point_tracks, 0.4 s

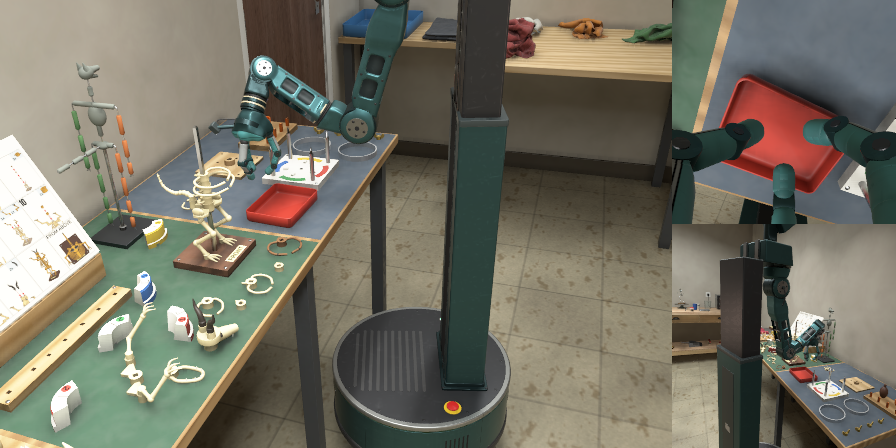R -199 -136 1640, 4 86 50, 44 -47 76, 36, tips 0 -27 152, 22 13 152, -23 13 152. Base. Camera 1592, -4 -87 -50
0: (251.0, 124.2, 1.580)
1: (250.1, 173.5, 1.619)
2: (262.1, 164.4, 1.662)
3: (0.000, -0.027, 0.152)
4: (0.022, 0.013, 0.152)
5: (-0.023, 0.013, 0.152)
base: (0.000, 0.000, 0.000)

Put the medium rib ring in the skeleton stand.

0: (222.4, 123.0, 1.598)
1: (225.3, 172.1, 1.635)
2: (232.0, 162.6, 1.682)
3: (0.000, -0.026, 0.152)
4: (0.023, 0.013, 0.152)
